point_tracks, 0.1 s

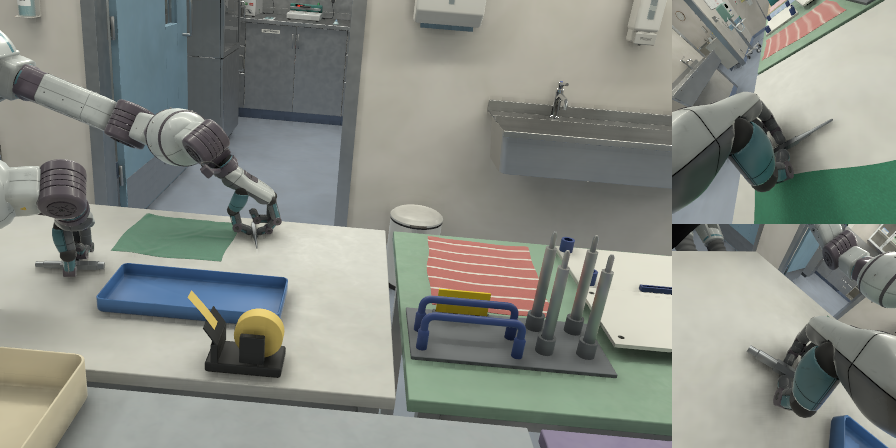R -540 94 1323, -8 92 39, -13 -40 91, 7, tips 24 37 134, 27 75 135, 9 54 93. L -198 24 1557, -7 92 38, -98 0 -20, 1, tips 24 -41 134, 27 -71 135, 8 -54 93. Base. Camera 1459, 8 -92 -39
0: (70.0, 215.2, 1.276)
1: (73.3, 271.5, 1.310)
2: (76.5, 265.5, 1.335)
3: (0.024, 0.037, 0.134)
4: (0.027, 0.075, 0.135)
5: (0.009, 0.054, 0.093)
10: (255.2, 186.6, 1.511)
11: (249.6, 232.9, 1.555)
12: (258.3, 232.9, 1.559)
13: (0.024, -0.041, 0.134)
14: (0.027, -0.071, 0.135)
15: (0.008, -0.054, 0.093)
base: (0.000, 0.000, 0.000)

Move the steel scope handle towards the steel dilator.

0: (70.2, 215.8, 1.275)
1: (73.8, 271.4, 1.313)
2: (76.2, 266.9, 1.331)
3: (0.025, 0.041, 0.132)
4: (0.028, 0.072, 0.133)
5: (0.009, 0.053, 0.089)
10: (255.4, 187.4, 1.512)
11: (249.8, 233.6, 1.556)
12: (258.0, 233.6, 1.560)
13: (0.025, -0.046, 0.131)
14: (0.028, -0.068, 0.132)
15: (0.009, -0.053, 0.089)
